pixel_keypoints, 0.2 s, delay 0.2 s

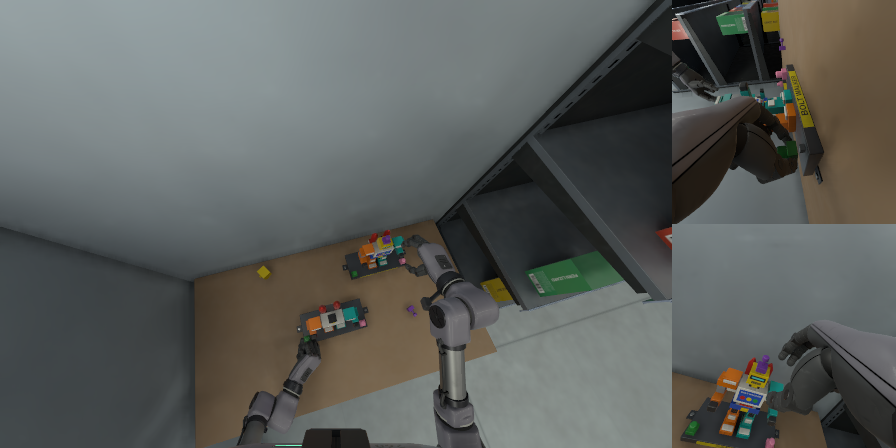R 215 95 668, -29 8 95, -7 -100 7, 50, tips 15 15 124, 23 79 125, 5 79 125, -11 40 66, -27 37 60. L -106 428 829, -22 -56 80, -91 40 3, 9, tips 15 -29 124, 22 -61 126, 5 -44 65, -12 -42 57, -28 -40 52. Base. Head 0 66. Camera 980, 0 -41 -91

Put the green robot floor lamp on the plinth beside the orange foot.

R599550500572566500569527500t500500500i500500500r500500500l500500500 L474725500469673502473670502t501493498i499507497m500500500r500499499l500500499
